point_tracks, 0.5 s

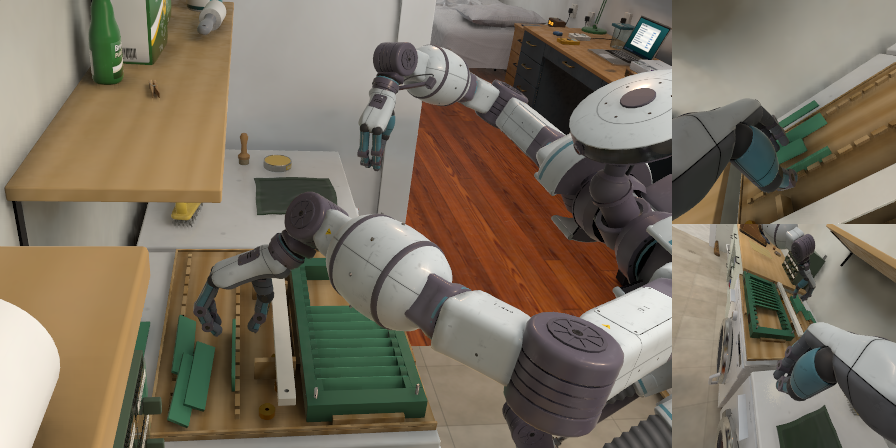R 91 -152 1614, -8 87 48, -47 40 -79, 0, tips 22 51 153, 33 64 154, 9 63 154. L -180 171 1174, -16 87 47, 98 8 18, 44, tips 22 -24 154, 30 -89 155, 6 -87 155. Base. Camera 825, 7 -87 -48
0: (377.9, 113.0, 1.557)
1: (374.4, 159.0, 1.622)
2: (370.9, 161.6, 1.607)
3: (0.022, 0.051, 0.153)
4: (0.033, 0.064, 0.154)
5: (0.009, 0.063, 0.154)
10: (239.0, 262.9, 1.118)
11: (251.1, 321.4, 1.180)
12: (214.6, 319.5, 1.168)
13: (0.022, -0.024, 0.154)
14: (0.030, -0.089, 0.155)
15: (0.006, -0.087, 0.155)
base: (0.000, 0.000, 0.000)

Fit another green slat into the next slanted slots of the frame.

0: (377.8, 113.1, 1.557)
1: (374.3, 159.0, 1.622)
2: (370.8, 161.7, 1.606)
3: (0.022, 0.052, 0.152)
4: (0.033, 0.063, 0.154)
5: (0.009, 0.062, 0.154)
10: (239.0, 266.0, 1.121)
11: (245.6, 323.8, 1.181)
12: (220.3, 322.6, 1.173)
13: (0.022, -0.035, 0.154)
14: (0.030, -0.077, 0.154)
15: (0.006, -0.078, 0.155)
